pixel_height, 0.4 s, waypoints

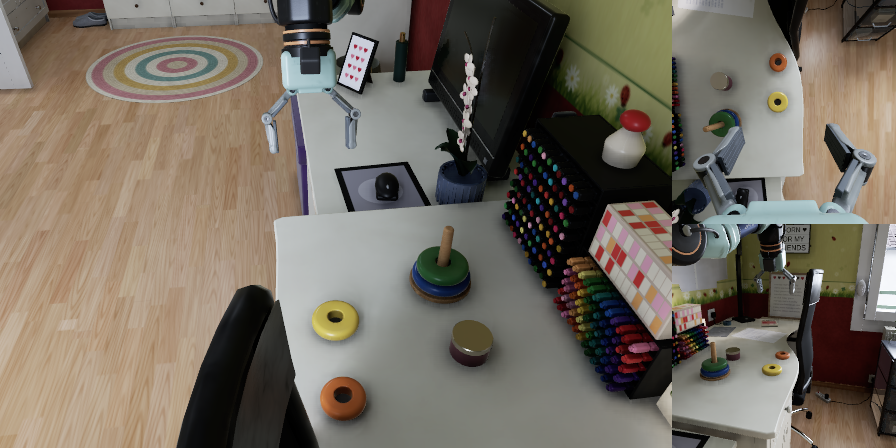R -32 379 636, 4 92 -38, -99 0 -13, 96. Camera 705, 0 63 78, 100 0 0

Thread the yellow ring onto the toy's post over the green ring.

R332157328494500499500
